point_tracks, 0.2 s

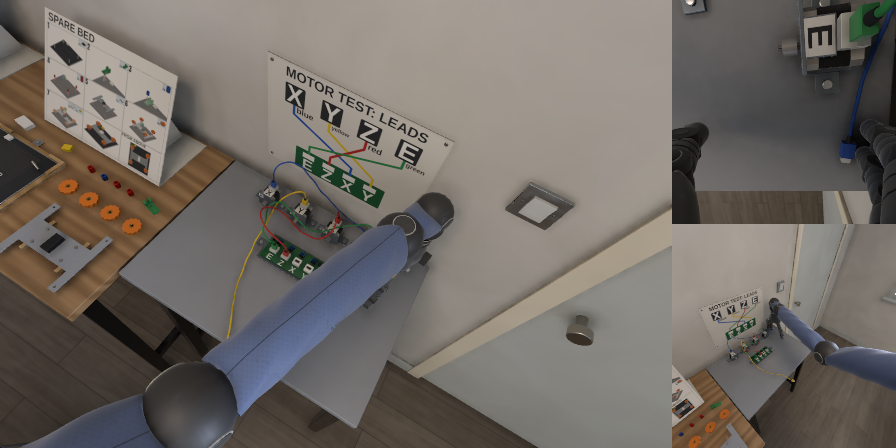R 133 134 905, -22 60 77, 60 -54 59, 152, tips 0 -88 178, 15 87 179, -15 87 179. Base. Camera 838, 15 -53 -83
0: (405.6, 250.6, 0.813)
1: (369.4, 299.4, 0.855)
2: (404.6, 255.8, 0.956)
3: (0.000, -0.088, 0.178)
4: (0.015, 0.087, 0.179)
5: (-0.015, 0.087, 0.179)
base: (0.000, 0.000, 0.000)

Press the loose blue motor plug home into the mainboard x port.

0: (405.5, 249.5, 0.815)
1: (370.1, 295.0, 0.861)
2: (403.2, 257.6, 0.952)
3: (0.000, -0.075, 0.182)
4: (0.015, 0.077, 0.182)
5: (-0.015, 0.077, 0.182)
